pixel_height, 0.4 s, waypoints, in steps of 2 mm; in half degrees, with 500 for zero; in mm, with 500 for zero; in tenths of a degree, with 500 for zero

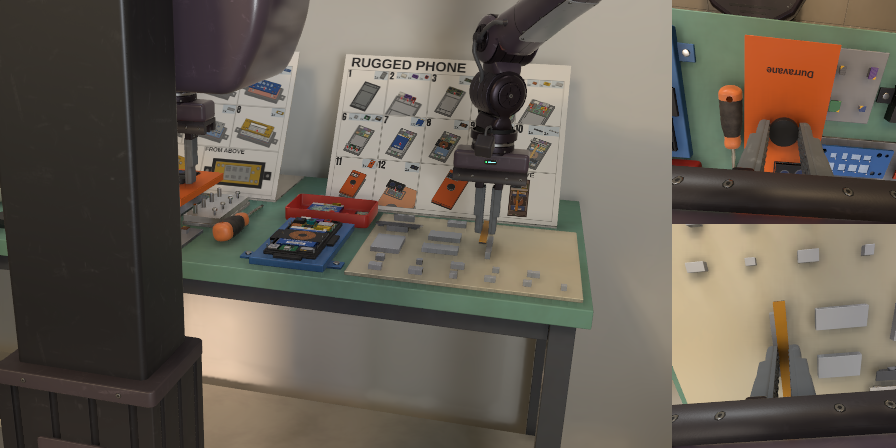R 244 384 1172, 0 100 0, -97 0 25, 10. L -244 330 1230, 0 100 0, -97 0 24, 28. Base. Camera 1283, 1 31 95, 100 -2 0

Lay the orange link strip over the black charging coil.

R383207461500500500490 L178174476500500500472 B500500500
